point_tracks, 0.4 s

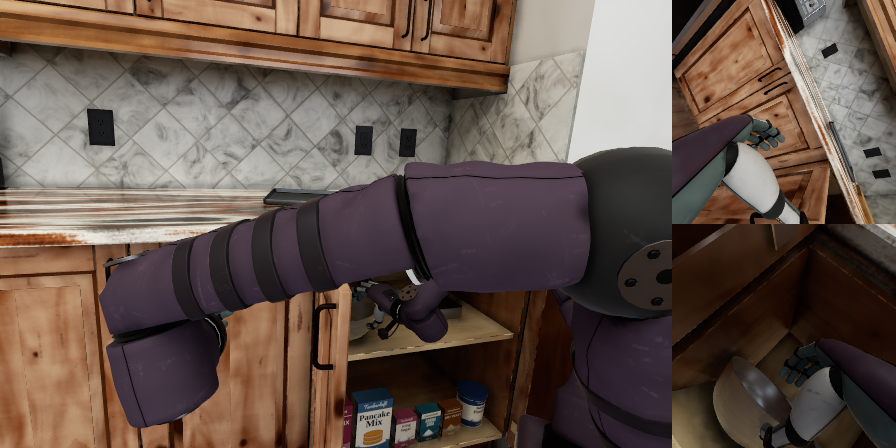R 78 250 1114, -35 50 79, -42 -84 35, 65, tips 15 2 140, 21 82 140, 4 82 140, -12 83 136, -27 85 121. L -122 97 582, 52 -17 83, 81 -22 -55, 114, tips 15 24 137, 21 -109 141, 4 -109 141, -13 -110 136, -28 -111 118. Camera 610, 5 -98 -21
0: (380.9, 295.9, 1.020)
1: (369.0, 324.7, 1.100)
2: (355.8, 297.4, 1.129)
3: (0.015, 0.002, 0.140)
4: (0.021, 0.082, 0.140)
5: (0.004, 0.082, 0.140)
6: (-0.012, 0.083, 0.136)
7: (-0.027, 0.085, 0.121)
10: (184.9, 318.0, 0.482)
11: (286.5, 282.0, 0.546)
12: (223.8, 293.4, 0.619)
13: (0.015, 0.024, 0.137)
14: (0.021, -0.109, 0.141)
15: (0.004, -0.109, 0.141)
16: (-0.013, -0.110, 0.136)
17: (-0.028, -0.111, 0.118)

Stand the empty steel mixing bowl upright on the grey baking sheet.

0: (376.1, 302.2, 1.036)
1: (363.6, 328.1, 1.119)
2: (352.6, 304.8, 1.144)
3: (0.015, 0.007, 0.140)
4: (0.021, 0.074, 0.140)
5: (0.004, 0.074, 0.140)
6: (-0.012, 0.075, 0.136)
7: (-0.027, 0.079, 0.121)
10: (184.8, 318.2, 0.482)
11: (286.3, 282.2, 0.546)
12: (223.6, 293.5, 0.619)
